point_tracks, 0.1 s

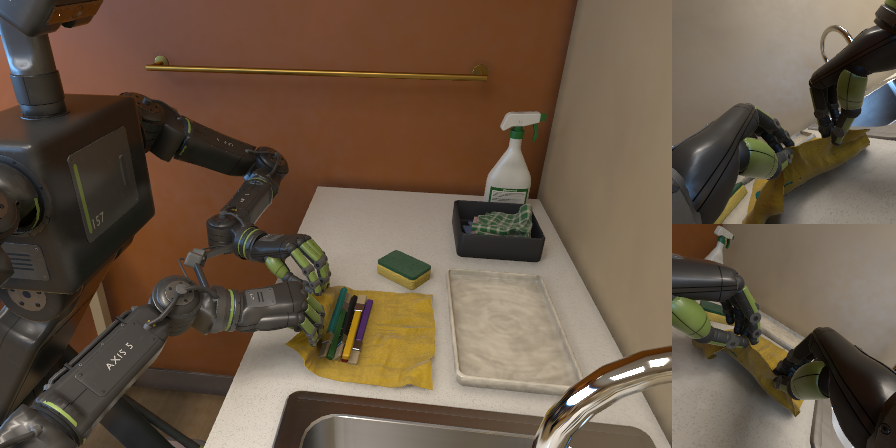R -43 161 803, 47 59 65, 84 -53 -13, 0, tips 15 40 125, 21 51 126, 4 51 126, -13 47 121, -28 49 109. L -38 114 861, 63 77 -12, -57 56 60, 0, tips 16 -46 122, 22 -57 125, 4 -54 124, -13 -52 122, -27 -53 109. Base. Camera 1483, 0 -89 -46
0: (265.8, 285.7, 0.724)
1: (302.8, 327.0, 0.804)
2: (313.2, 320.8, 0.801)
3: (0.015, 0.040, 0.125)
4: (0.021, 0.051, 0.126)
5: (0.004, 0.051, 0.126)
6: (-0.013, 0.047, 0.121)
7: (-0.028, 0.049, 0.109)
10: (270.2, 235.3, 0.875)
11: (309.9, 292.0, 0.867)
12: (316.3, 286.4, 0.855)
13: (0.016, -0.046, 0.122)
14: (0.022, -0.057, 0.125)
15: (0.004, -0.054, 0.124)
16: (-0.013, -0.052, 0.122)
17: (-0.027, -0.053, 0.109)
base: (0.000, 0.000, 0.000)

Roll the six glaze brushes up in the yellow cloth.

3: (0.018, 0.066, 0.114)
4: (0.019, 0.036, 0.120)
5: (0.004, 0.043, 0.122)
7: (-0.028, 0.050, 0.109)
10: (270.1, 235.2, 0.875)
11: (309.8, 291.9, 0.867)
12: (316.2, 286.3, 0.855)
13: (0.017, -0.059, 0.115)
14: (0.020, -0.046, 0.121)
15: (0.005, -0.051, 0.123)
